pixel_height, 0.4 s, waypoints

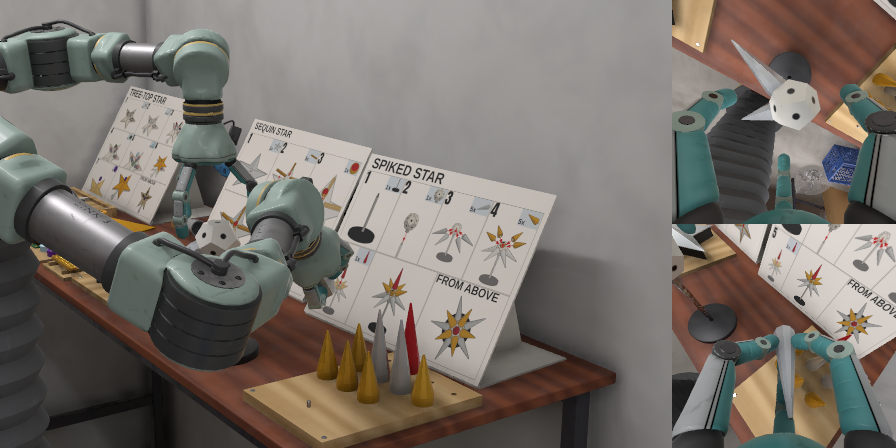R -21 446 1443, 17 59 79, 86 31 -41, 17, tips 0 -15 145, 15 9 145, -15 9 146. L -195 395 1581, 0 100 0, 100 0 9, 121, tips 0 75 146, 57 -33 146, -56 -32 147. Base. Camera 595, 0 25 97, 100 0 0

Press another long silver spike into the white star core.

R258286134560503500501t500525484i467482474m533482474 L175212211500500500493t500491500i499500500m499500500 B500500500
